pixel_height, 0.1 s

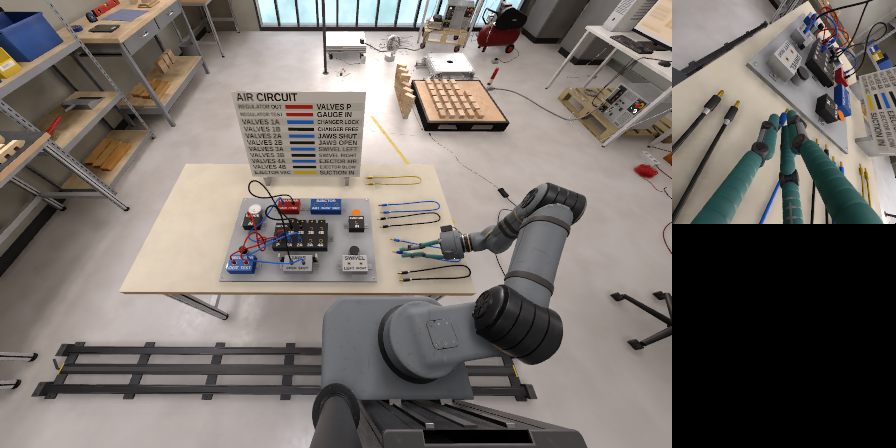R 266 790 383, -85 52 11, -51 -86 6, 15. Base. Head 0 57. Camera 843, 0 84 54, 100 0 0

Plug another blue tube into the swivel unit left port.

R404249062500500501485 B500500500
